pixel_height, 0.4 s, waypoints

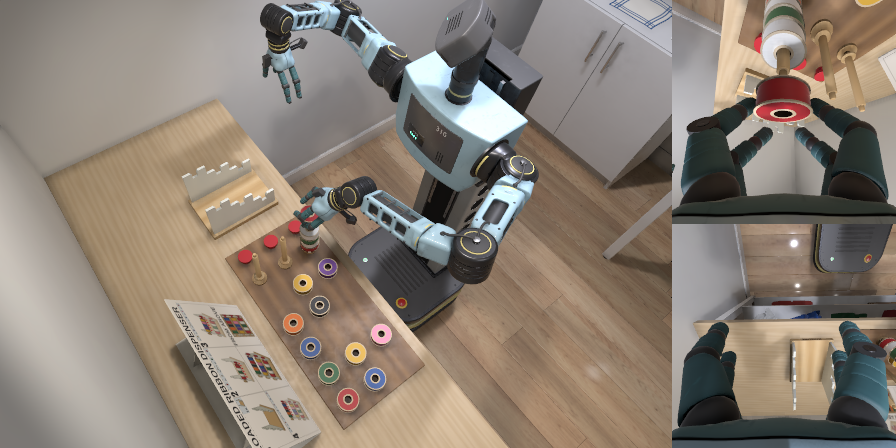R -122 1045 1122, 0 100 0, 59 0 -81, 112, tips 19 -66 131, 19 66 131, -19 66 131, -19 -66 131. L -38 1118 713, -59 77 24, -37 0 -93, 51, tips 19 32 131, 19 -35 131, -19 -21 130, -19 21 130. Base. Camera 1333, 3 86 52, 100 -4 0

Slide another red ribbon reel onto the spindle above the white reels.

R281083288500500500500 L305218177500500499484t500485497i500525494m500511497r500489497 B500500500
